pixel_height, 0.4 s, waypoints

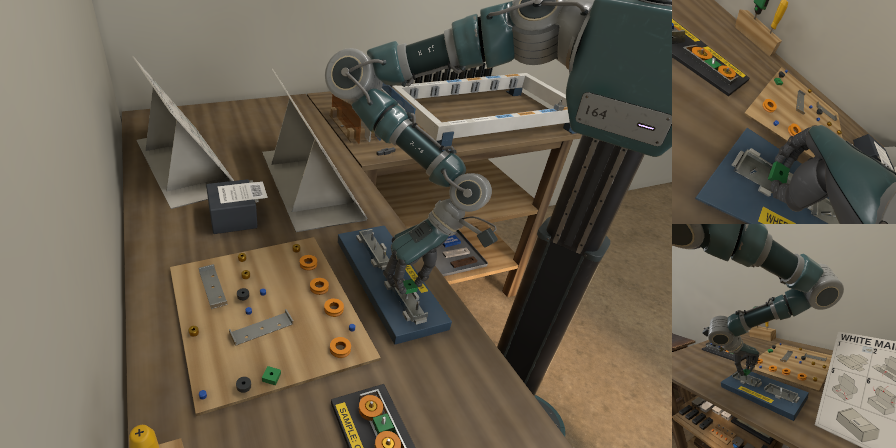R 176 681 709, 1 100 1, -95 1 -30, 22, tips 14 27 124, 24 63 126, 6 64 125, -10 42 56, -22 42 51. Base. Camera 754, 3 60 80, 100 -4 0

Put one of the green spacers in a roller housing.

R407287062500500500485t501512497i499493498m500495498r500500500l501500500 B500500500
